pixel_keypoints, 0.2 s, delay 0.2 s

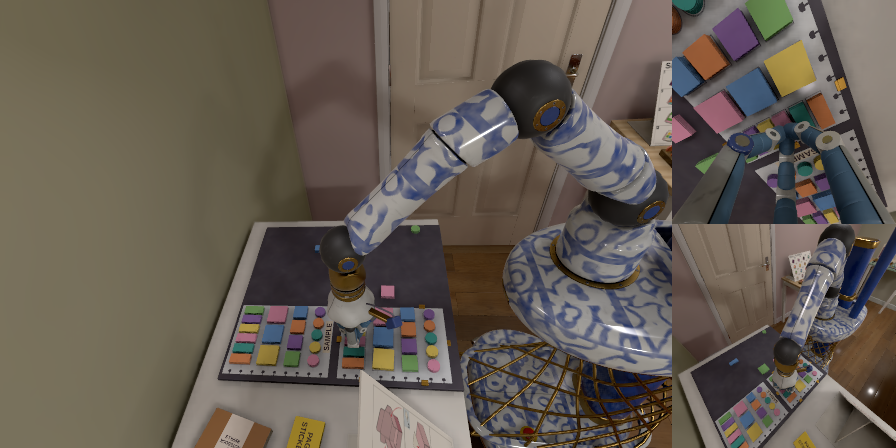R 38 223 762, 11 73 67, -90 36 -25, 0, tips 0 -4 146, 8 2 146, -2 6 146. Base. Camera 715, -11 -73 -68

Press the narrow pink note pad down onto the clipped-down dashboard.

R513614508522663507513669507t500509495i488495494m510491494 B500500500
